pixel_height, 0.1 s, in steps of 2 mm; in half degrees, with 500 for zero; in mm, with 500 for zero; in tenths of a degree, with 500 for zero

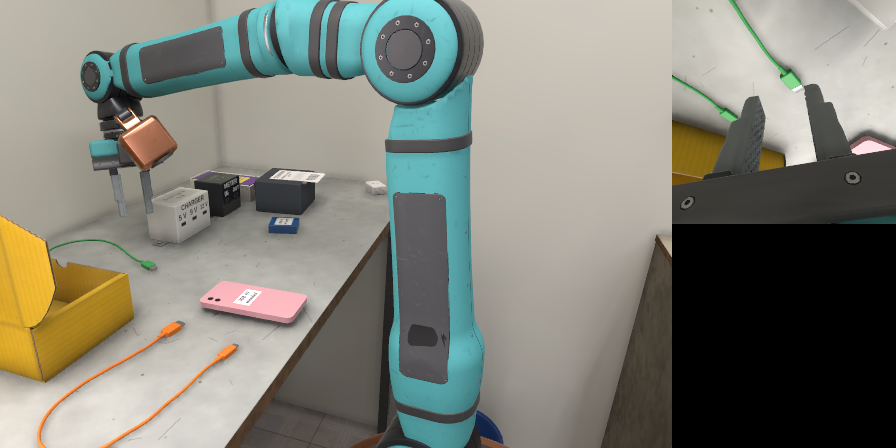R -348 293 820, 13 96 -24, 89 0 46, 32. Base. Camera 1248, 0 36 93, 100 -1 0

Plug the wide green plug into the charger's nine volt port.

R129214474498476498500
